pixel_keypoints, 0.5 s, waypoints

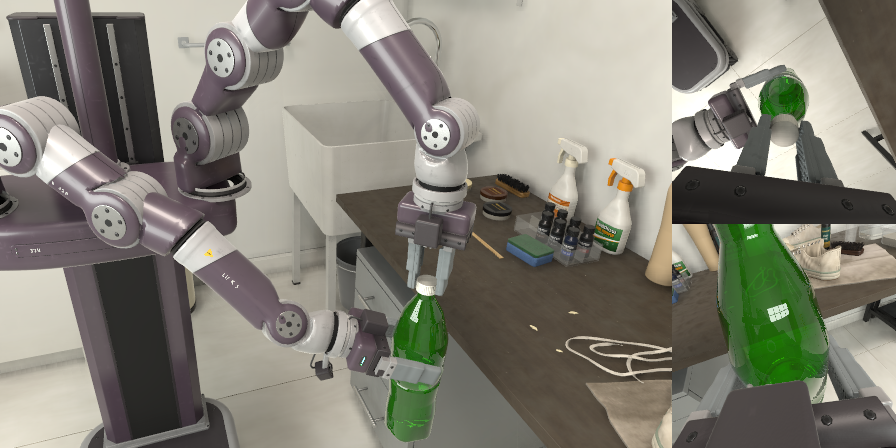R 134 201 779, 93 26 24, 10 45 -89, 82. L 132 80 717, -2 89 46, 91 21 -36, 30. Camera 1368, 3 -89 -45

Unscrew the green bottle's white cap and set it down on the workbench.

R513666499577661494592721505 L600468500600575527582589470
